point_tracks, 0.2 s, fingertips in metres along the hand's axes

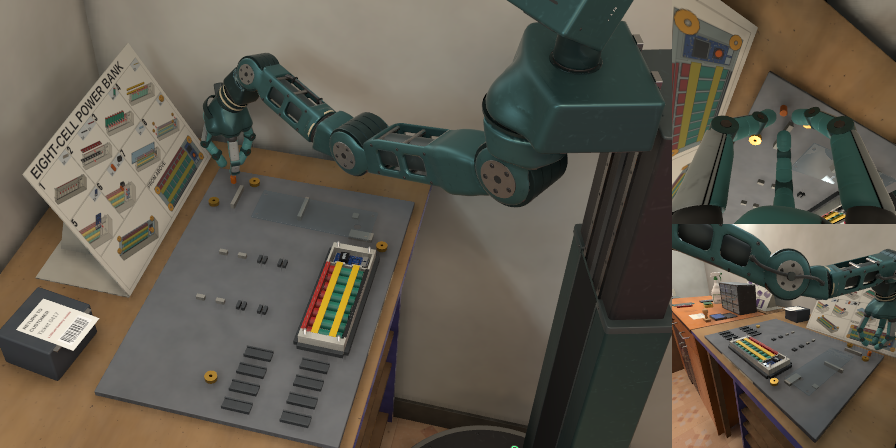R -212 -125 1891, 0 73 68, 97 18 -19, 23, tips 0 -20 153, 17 10 152, -17 10 153. Base. Camera 1267, 0 -73 -68
0: (226.5, 113.6, 1.810)
1: (221.2, 159.7, 1.895)
2: (241.0, 163.2, 1.887)
3 thumb: (0.000, -0.020, 0.153)
4 index: (0.017, 0.010, 0.152)
5 middle: (-0.017, 0.010, 0.153)
base: (0.000, 0.000, 0.000)

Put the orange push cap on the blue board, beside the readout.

0: (226.9, 122.6, 1.823)
1: (222.0, 168.0, 1.909)
2: (241.9, 171.4, 1.901)
4 index: (0.017, 0.010, 0.153)
5 middle: (-0.017, 0.010, 0.152)
